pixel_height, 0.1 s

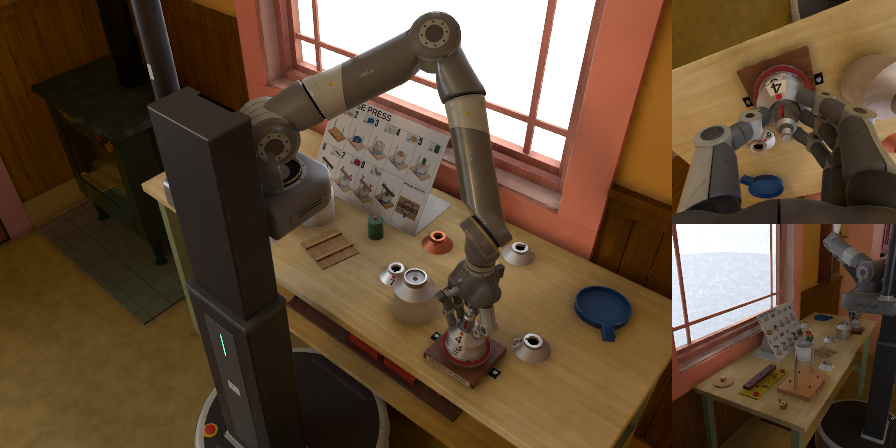R 247 1098 948, -2 100 4, -44 -5 90, 37, tips 0 -29 175, 30 23 177, 0 31 178, -30 24 177. Base. Camera 1219, -3 64 76, 100 5 0

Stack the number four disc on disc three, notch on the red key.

R468325107500500500485t500506498i500501500m500490498r500500500 B500500500
